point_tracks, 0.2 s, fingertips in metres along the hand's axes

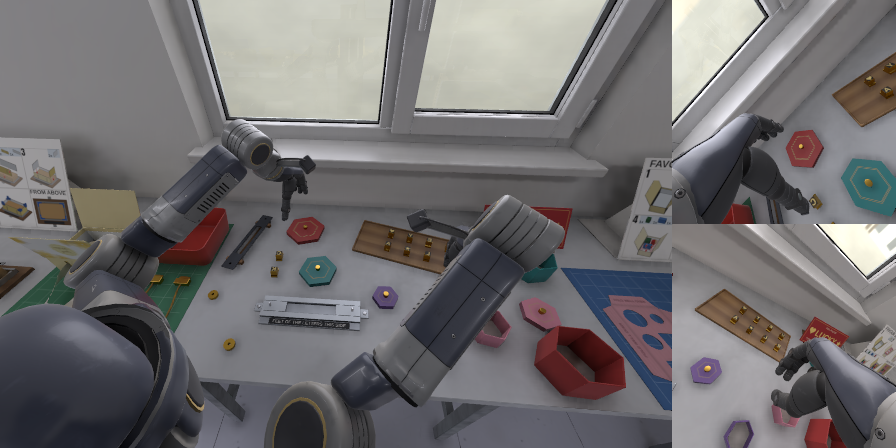R 230 91 506, 0 74 67, 40 -61 68, 20, tips 15 29 124, 23 65 126, 6 64 125, -10 41 66, -22 39 59. L -108 -57 669, 0 74 67, -30 64 -71, 96, tips 15 12 123, 21 -106 124, 4 -106 125, -13 -107 122, -28 -104 102. Base. Camera 605, 0 -74 -67
0: (472.1, 224.2, 0.425)
1: (449.6, 276.6, 0.492)
2: (451.3, 261.6, 0.519)
3 thumb: (0.015, 0.029, 0.124)
4 index: (0.023, 0.065, 0.126)
5 middle: (0.006, 0.064, 0.125)
6 ring: (-0.010, 0.041, 0.066)
7 little: (-0.022, 0.039, 0.059)
10: (288.1, 159.7, 0.588)
11: (284.1, 214.8, 0.628)
12: (302.4, 189.2, 0.710)
13 thumb: (0.015, 0.012, 0.123)
14 index: (0.021, -0.106, 0.124)
15 middle: (0.004, -0.106, 0.125)
16 ring: (-0.013, -0.107, 0.122)
17 little: (-0.028, -0.104, 0.102)
base: (0.000, 0.000, 0.000)

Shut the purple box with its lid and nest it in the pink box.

0: (471.8, 224.1, 0.426)
1: (449.3, 276.5, 0.492)
2: (451.1, 261.4, 0.520)
7 little: (-0.021, 0.039, 0.060)
10: (287.9, 159.9, 0.589)
11: (284.0, 215.0, 0.628)
12: (302.3, 189.4, 0.710)
base: (0.022, -0.006, 0.055)
